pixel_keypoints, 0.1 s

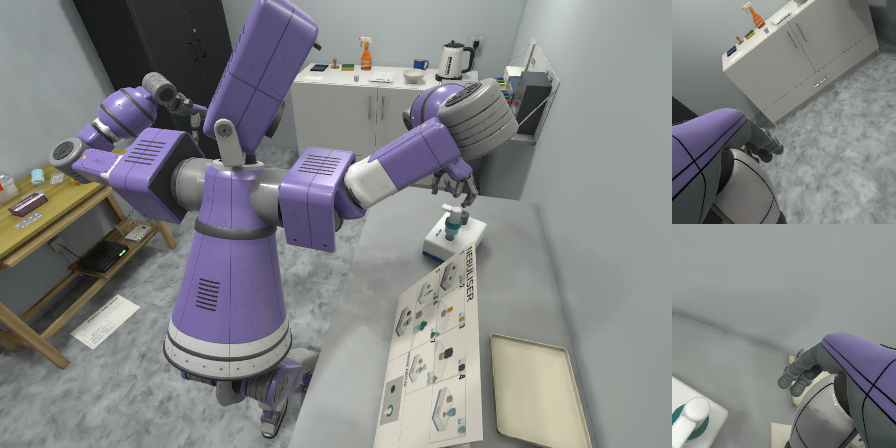R 301 -75 876, 4 75 66, 78 39 -49, 69, tips 15 5 125, 24 89 125, 7 89 125, -10 40 66. L -449 -302 1143, 4 75 66, -29 64 -71, 96, tips 15 12 123, 21 -106 124, 4 -106 125, -13 -107 122. Base. Camera 814, -4 -75 -66

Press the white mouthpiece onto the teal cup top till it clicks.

done
